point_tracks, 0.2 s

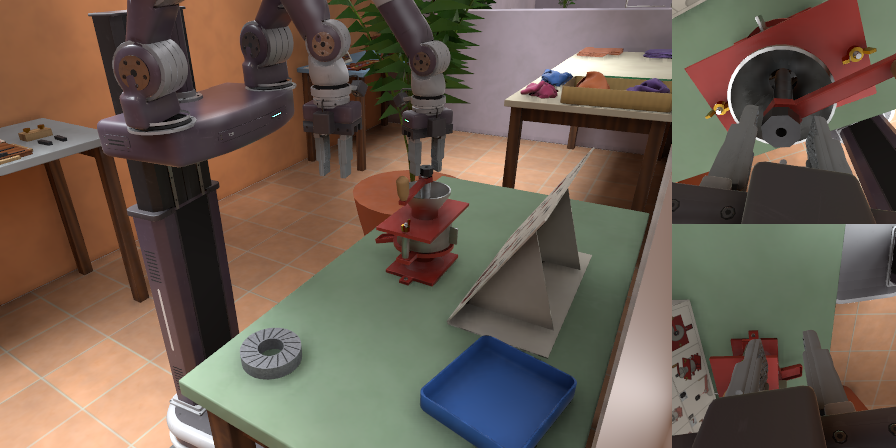R -2 -103 916, 5 89 44, -91 -15 40, 32. L 195 -124 1070, 5 90 44, -93 20 -31, 42. Base. Camera 622, -4 -89 -44
0: (330.7, 103.0, 0.863)
1: (346.9, 169.3, 0.906)
2: (321.6, 166.4, 0.927)
10: (426.8, 110.6, 1.017)
11: (412.2, 168.2, 1.060)
12: (437.2, 163.5, 1.079)
base: (0.000, 0.000, 0.000)

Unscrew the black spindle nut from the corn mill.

0: (330.6, 103.0, 0.863)
1: (346.8, 169.3, 0.906)
2: (321.5, 166.4, 0.927)
10: (426.9, 110.6, 1.017)
11: (410.1, 165.6, 1.074)
12: (439.3, 165.9, 1.065)
